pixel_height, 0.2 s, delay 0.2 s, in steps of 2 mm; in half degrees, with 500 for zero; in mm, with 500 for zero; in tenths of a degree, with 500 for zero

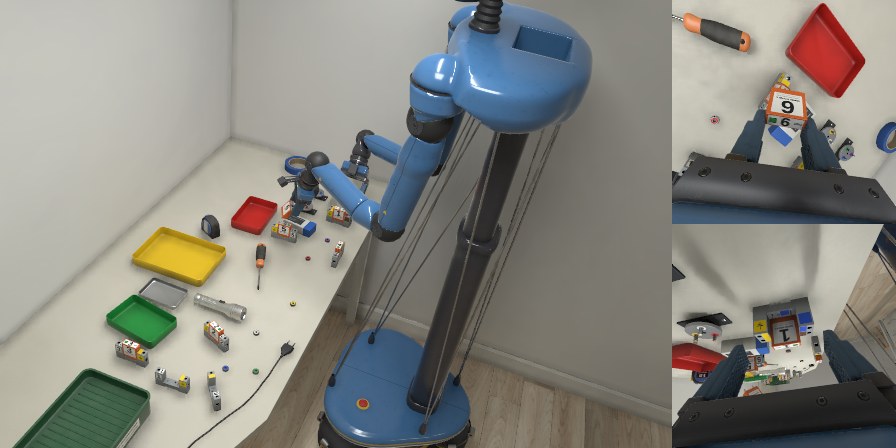R 191 1267 1839, -25 74 -62, 93 0 -37, 94. L 8 1202 1656, -25 94 24, -14 -28 95, 45. Base. Camera 2158, 7 60 79, 99 -12 0

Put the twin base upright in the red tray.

R344197441500500500500 L294205478500500500490 B500500500
